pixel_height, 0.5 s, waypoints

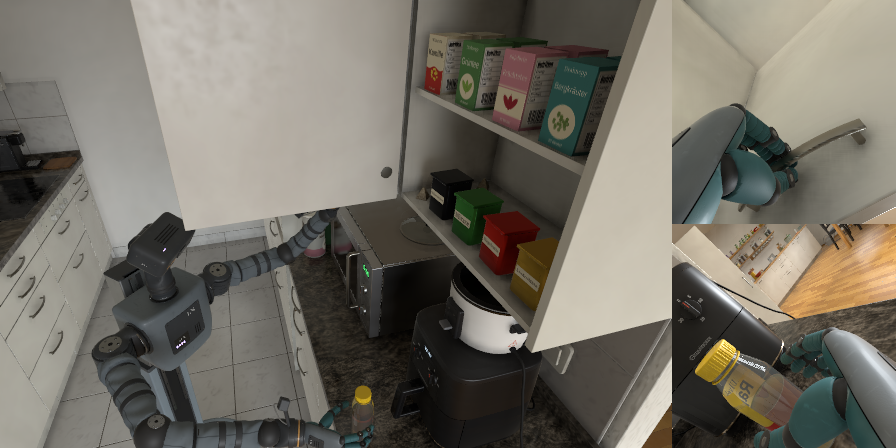R 45 933 608, 76 14 64, 65 0 -76, 75, tips 15 1 125, 21 93 126, 4 91 125, -12 91 122, -28 97 106. L 0 473 1023, 32 -39 -86, 14 92 -37, 0, tips 15 -42 124, 20 -56 126, 4 -52 125, -13 -54 124, -28 -59 109. Camera 1025, 0 51 86, 100 1 0

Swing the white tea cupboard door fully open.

R371407083500501500485t500507500i500493500m500490500r500490500l500492503 L334180546501500500546t500529501i501476500m500474500r502473497l500477500
